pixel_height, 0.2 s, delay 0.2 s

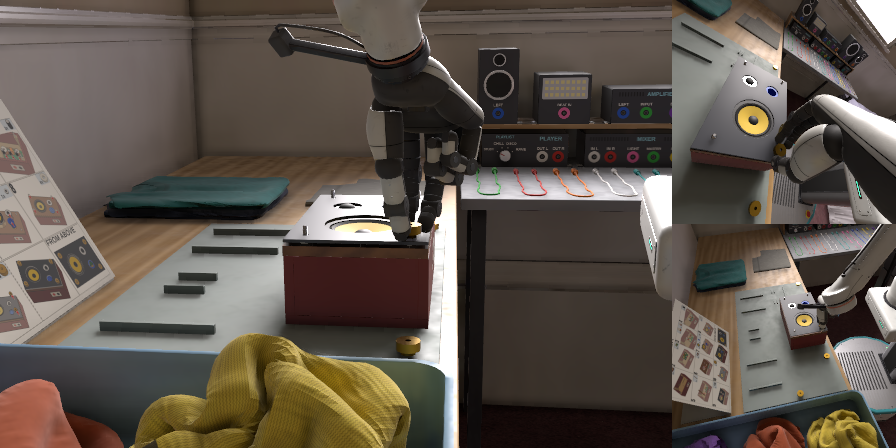R 81 210 920, 1 100 -1, 45 1 89, 24, tips 21 44 176, 33 90 178, 9 89 177, -14 61 82, -31 59 74. Base. Camera 347, 0 23 97, 100 2 0

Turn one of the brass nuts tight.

R409216138501395501502t500499500i500500500m500502500r500497509l501497509 B500500500
